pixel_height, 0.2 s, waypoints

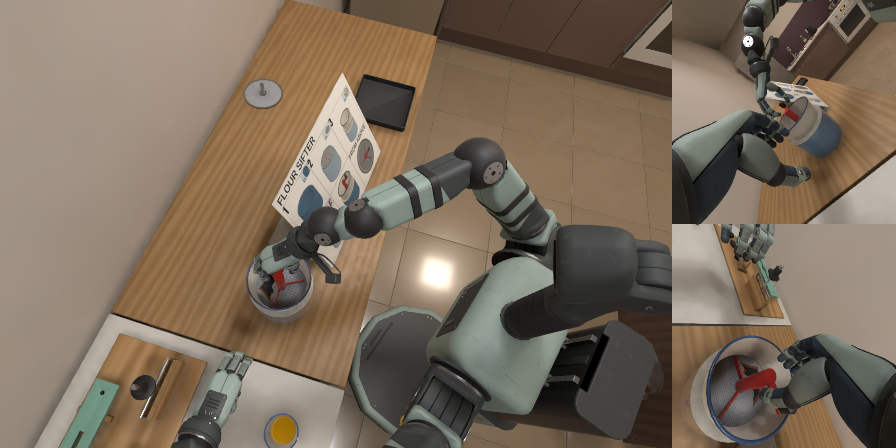R -81 765 231, -3 100 -1, -97 -3 -23, 42, tips 13 12 105, 18 67 106, 3 67 105, -10 68 102. L -139 755 23, 10 93 35, -25 36 -90, 50, tips 13 -8 105, 18 -70 105, 3 -71 105, -10 -71 102. Base. Camera 957, 5 91 42, 100 -5 0

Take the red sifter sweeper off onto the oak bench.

R279276162500500500493t500504500i500495500m500495500r500495500 L240377202500500500501t500500500i500500500m500500500r500500500 B500500500
